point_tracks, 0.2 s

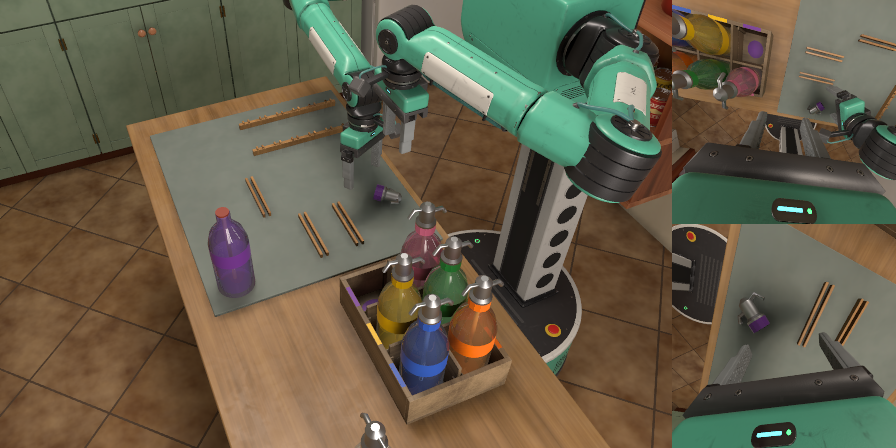R 60 -118 1444, 1 78 62, -58 51 -64, 100. L 111 -159 1165, 1 70 72, -43 -64 63, 50. Base. Camera 1055, -2 -70 -71
0: (362.4, 124.3, 1.369)
1: (375.8, 159.2, 1.482)
2: (346.5, 183.5, 1.406)
10: (400.3, 79.4, 1.080)
11: (386.7, 125.4, 1.188)
12: (405.5, 146.8, 1.143)
base: (0.000, 0.000, 0.000)

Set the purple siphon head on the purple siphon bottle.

0: (378.3, 128.2, 1.376)
1: (383.0, 157.3, 1.499)
2: (363.7, 186.8, 1.418)
10: (400.4, 79.5, 1.080)
11: (386.8, 125.5, 1.188)
12: (405.5, 146.9, 1.143)
